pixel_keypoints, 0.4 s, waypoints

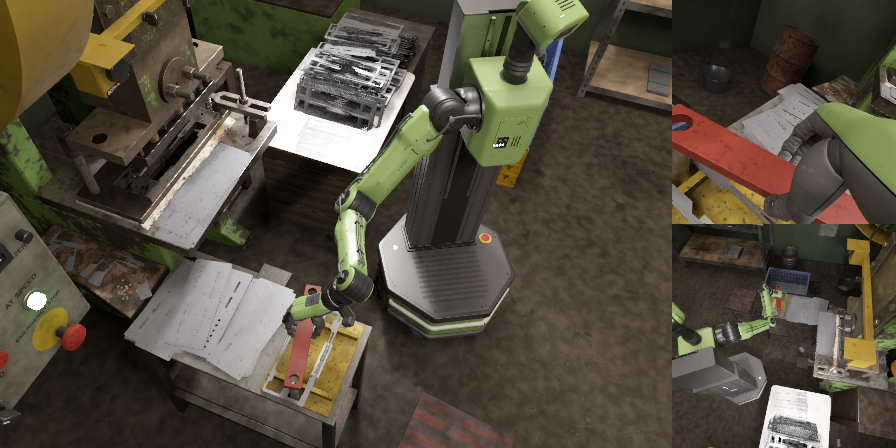R -82 277 1354, -10 73 68, -99 -15 1, 36, tips 15 21 124, 21 72 125, 4 72 125, -12 72 122. Base. Camera 1978, 1 -61 -79

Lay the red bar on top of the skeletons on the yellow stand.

R470623513476668512460664512t501531491i500483496m500491497r500496499 B500500500
